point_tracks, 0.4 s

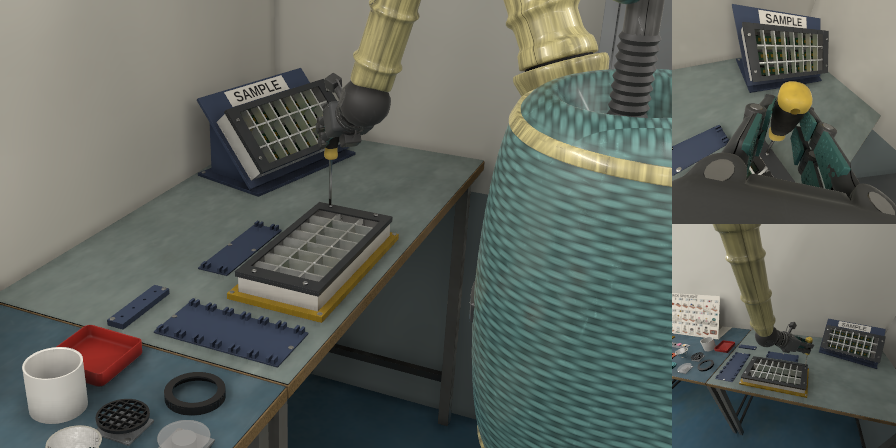R -6 -178 1754, -24 13 96, 96 -11 26, 32. Base. Camera 790, 2 -91 -42
0: (347.6, 117.0, 1.638)
1: (319.3, 133.3, 1.747)
2: (344.8, 131.1, 1.760)
base: (0.000, 0.000, 0.000)

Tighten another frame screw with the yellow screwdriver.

0: (334.5, 118.9, 1.637)
1: (325.9, 133.7, 1.755)
2: (336.2, 133.5, 1.757)
base: (0.000, 0.000, 0.001)
